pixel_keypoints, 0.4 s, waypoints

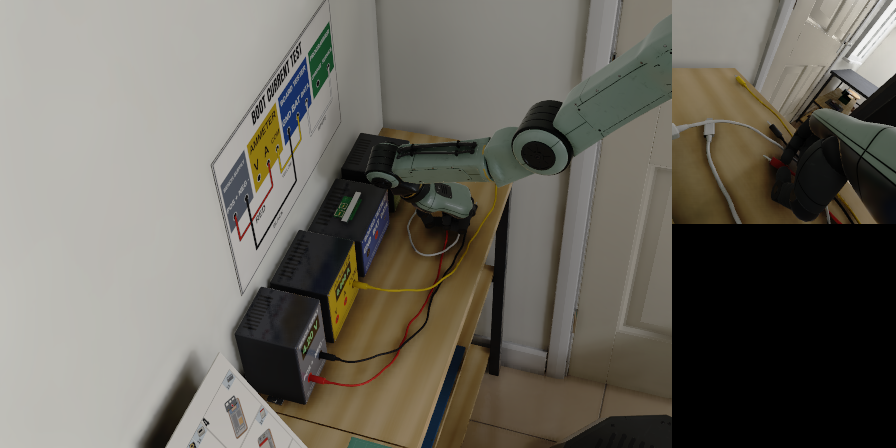R 234 3 1958, 7 61 79, 100 -8 -3, 0, tips 22 42 129, 25 66 131, 8 52 82, -14 49 73. Base. Camera 1389, -8 -71 -70

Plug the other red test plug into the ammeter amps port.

R607436473600494474609490475t501510496i502491495m500500501r500500501 B500500500
